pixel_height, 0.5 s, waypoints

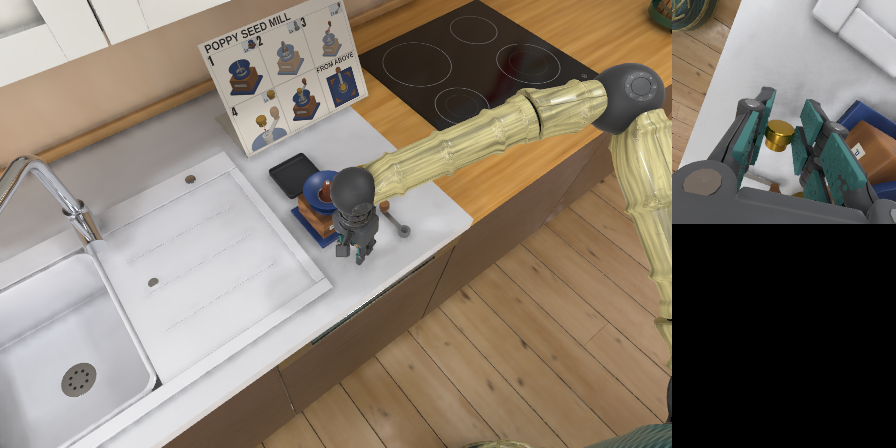R 49 854 490, 7 100 7, -78 1 62, 28. Camera 908, 0 84 54, 100 0 0

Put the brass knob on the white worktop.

R359246057523560544472
